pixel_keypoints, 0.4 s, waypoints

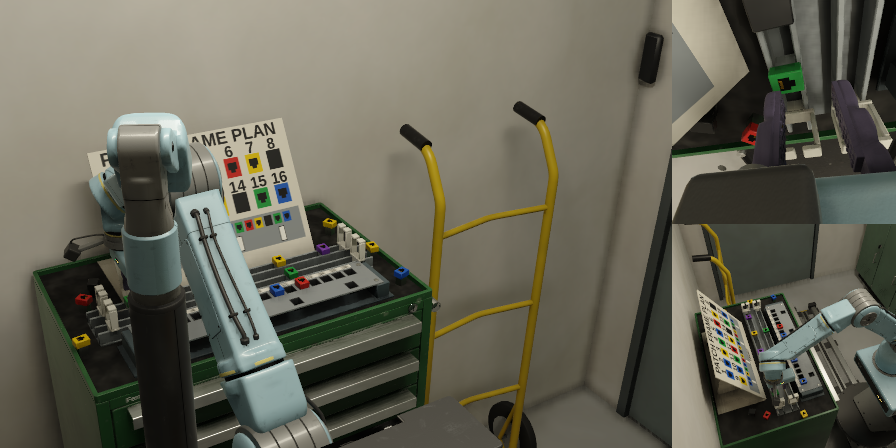R -388 113 1554, -1 89 45, 51 40 -77, 33. Base. Camera 886, 1 -89 -46

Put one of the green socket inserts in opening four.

R286505508287579508296598508 B500500500
